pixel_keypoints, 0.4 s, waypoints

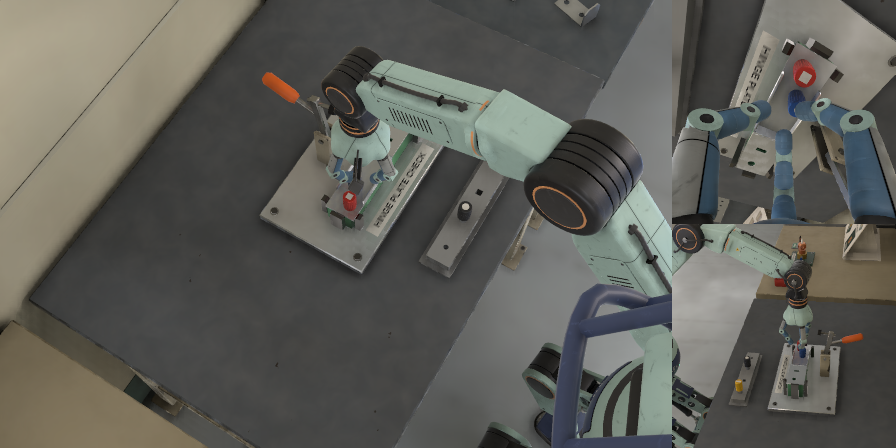R 44 -88 1358, 6 42 91, -82 -49 29, 27, tips 0 -23 145, 18 11 145, -18 10 145. Base. Camera 1314, -4 -42 -91

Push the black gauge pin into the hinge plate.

R627398486637461488605445486t500497501i503501501m497501501 B500500500
